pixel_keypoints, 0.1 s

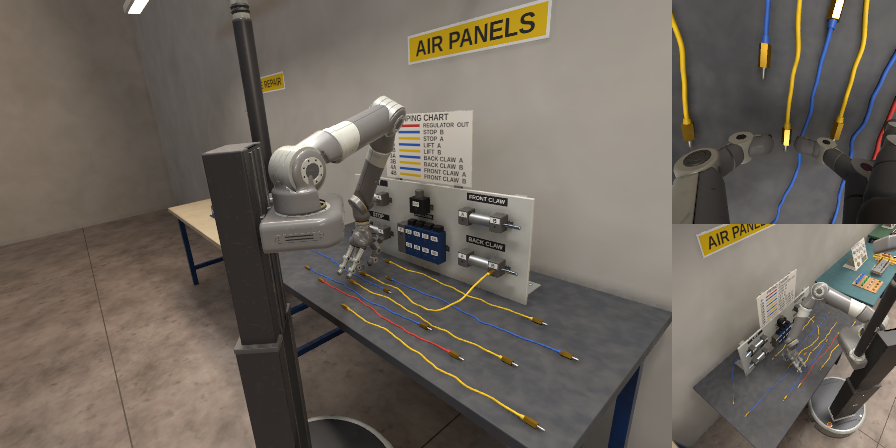R 127 178 1525, 10 95 30, -75 27 -60, 24, tips 0 -25 157, 30 125 157, 0 22 160, -30 122 160. Base. Camera 701, -10 -95 -31

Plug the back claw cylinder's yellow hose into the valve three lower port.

R527530504531567502526571507t500500500i500500500m500500500r500504496 B500500500
